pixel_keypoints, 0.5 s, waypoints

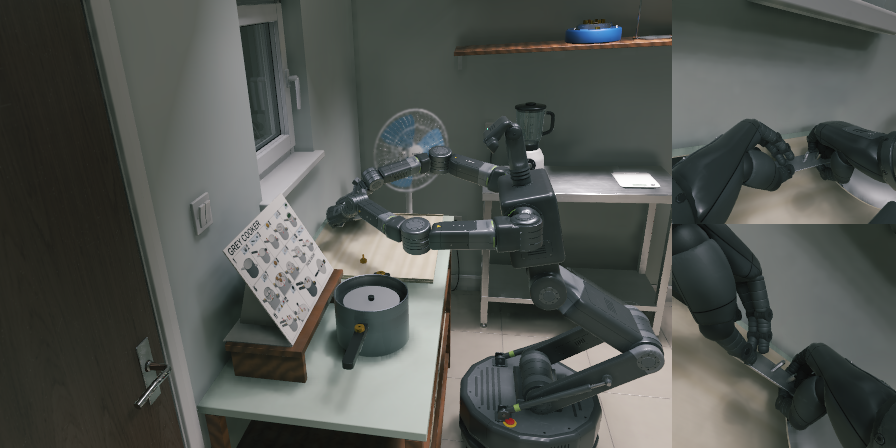R 35 -7 2231, -3 92 40, -97 -12 20, 0, tips 17 41 107, 19 51 108, 6 44 66, -10 42 58, -21 41 53. L 20 -17 2147, 22 38 90, 97 3 -25, 3, tips 15 -38 124, 24 -56 125, 6 -56 125, -10 -41 66, -21 -39 60. Base. Camera 911, -7 -92 -38

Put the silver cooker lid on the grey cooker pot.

R508454499510495499505495499t502515490i503488491m500500500r500500499l501500500 L497475501509493500500493501t501501499i500500500m500498502r500500500l500500500 B500500500
